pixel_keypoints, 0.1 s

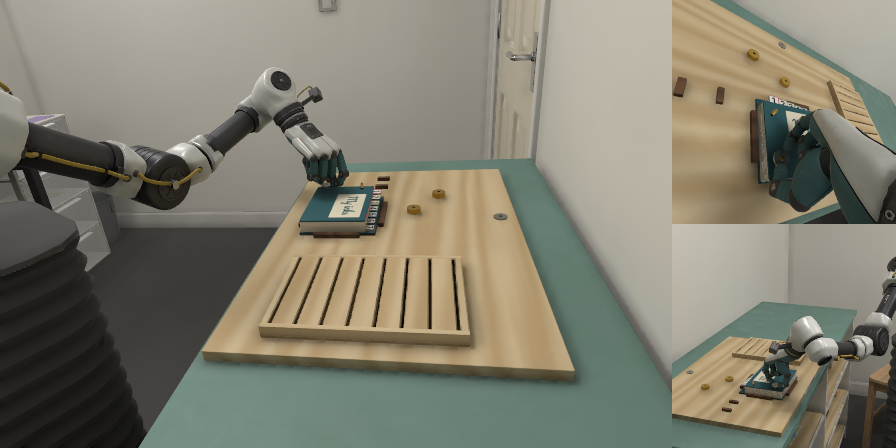R -19 -75 991, 9 90 42, 76 21 -61, 10, tips 17 29 107, 18 63 108, 6 45 63, -10 43 56, -22 42 51. Base. Camera 404, -9 -90 -43

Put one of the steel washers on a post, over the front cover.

R484362502487445498494447505t500508496i501492496m500500500r499500501l500500500 B500500500
